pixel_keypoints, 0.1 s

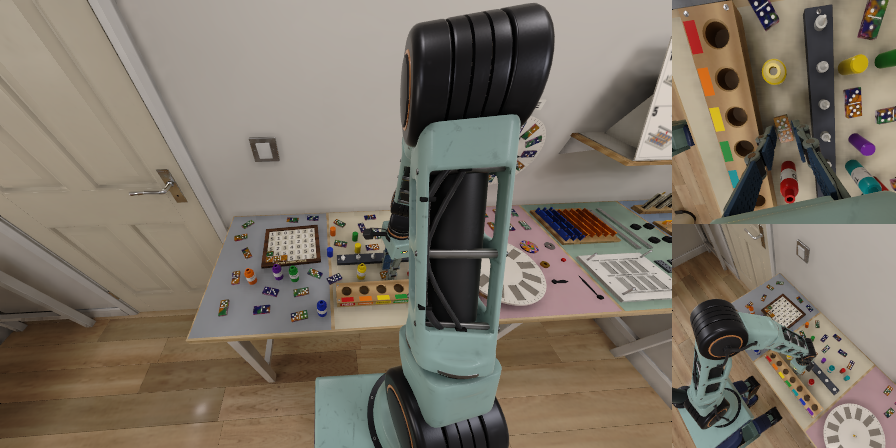R 170 148 726, 1 71 71, -19 -69 70, 30. Base. Head -3 45. Camera 1500, 0 -71 -71

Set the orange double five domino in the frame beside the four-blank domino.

R558533507554578507548559506 B500500500
